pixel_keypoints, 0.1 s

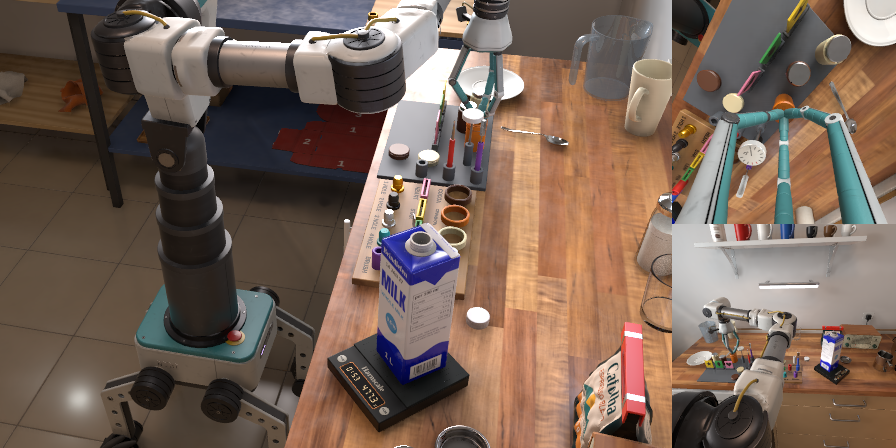R 267 -205 1481, 1 77 63, 100 2 -4, 0, tips 0 -6 199, 5 3 199, -5 2 199. Base. Camera 1770, 0 -77 -63

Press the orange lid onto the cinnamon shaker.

R646262507629347507648348507t500519492i477487488m524486488 B500500500
